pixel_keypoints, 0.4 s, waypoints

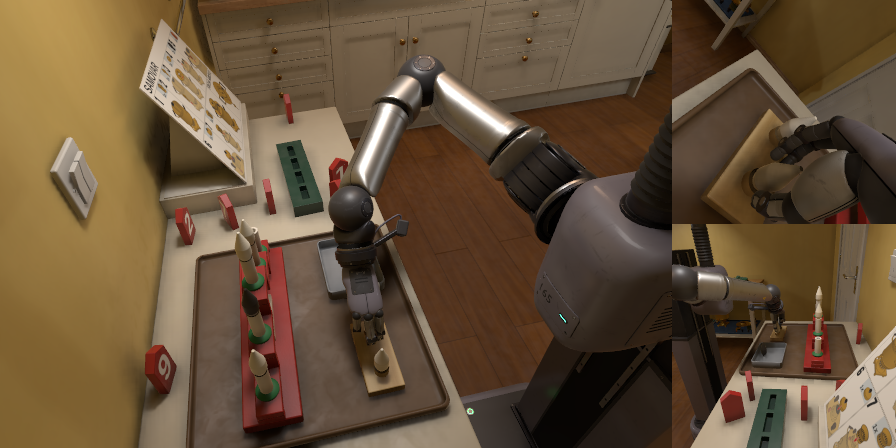R 58 168 709, 6 73 68, 12 67 -73, 30, tips 13 18 104, 20 61 105, 6 61 105, -8 34 56. Base. Camera 666, -6 -73 -68

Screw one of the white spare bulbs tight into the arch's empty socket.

R533581500532634495536665505t500505500i500495500m500496500r500501500 B500500500
